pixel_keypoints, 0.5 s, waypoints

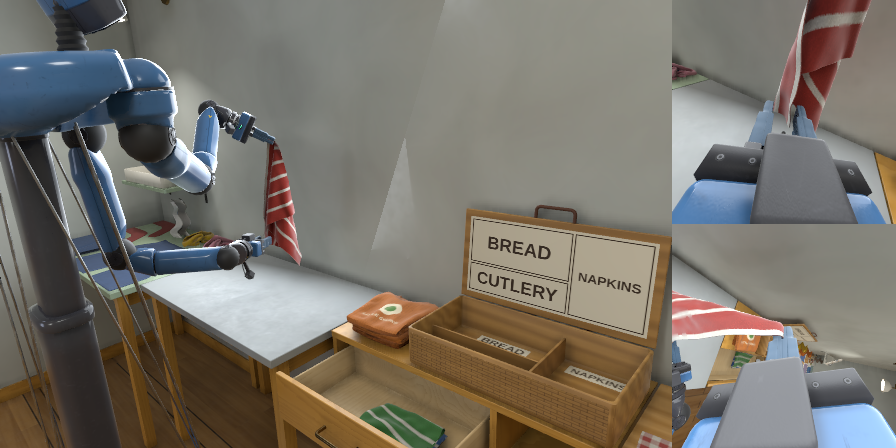R -225 -290 1652, 90 40 18, 43 -88 -20, 2. L -259 60 1716, 38 -21 90, 92 4 -38, 31. Base. Camera 1547, -7 -96 -27

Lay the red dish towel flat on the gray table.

R402351500434376499435371501 L410535503432523504424522501 B500500500
